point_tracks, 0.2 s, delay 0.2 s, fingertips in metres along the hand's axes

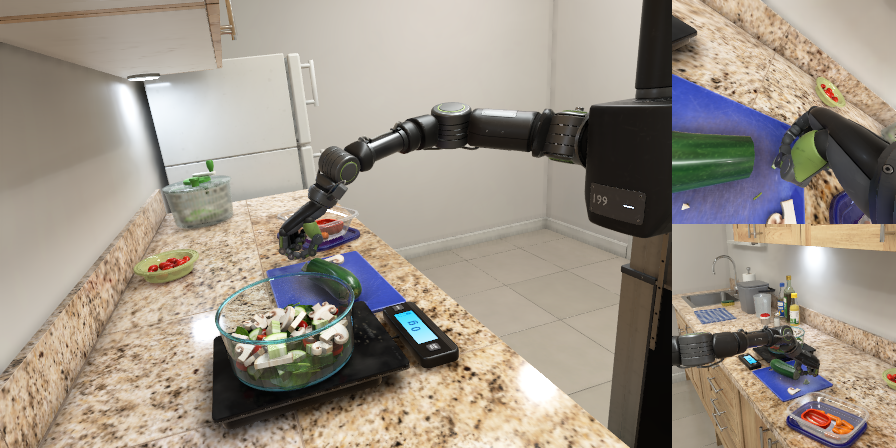R -74 76 872, 15 97 18, -99 14 9, 0, tips 18 42 97, 22 56 95, 6 50 68, -12 47 62, -26 44 56. Camera 364, -12 -95 -30
0: (290.7, 203.3, 0.851)
1: (304.9, 258.2, 0.871)
2: (295.7, 259.4, 0.873)
3 thumb: (0.018, 0.042, 0.097)
4 index: (0.022, 0.056, 0.095)
5 middle: (0.006, 0.050, 0.068)
6 ring: (-0.012, 0.047, 0.062)
7 little: (-0.026, 0.044, 0.056)

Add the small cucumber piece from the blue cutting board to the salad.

0: (290.6, 202.9, 0.850)
1: (305.7, 257.5, 0.873)
2: (294.6, 259.2, 0.873)
3 thumb: (0.018, 0.035, 0.098)
4 index: (0.020, 0.066, 0.097)
5 middle: (0.006, 0.050, 0.069)
7 little: (-0.026, 0.044, 0.057)
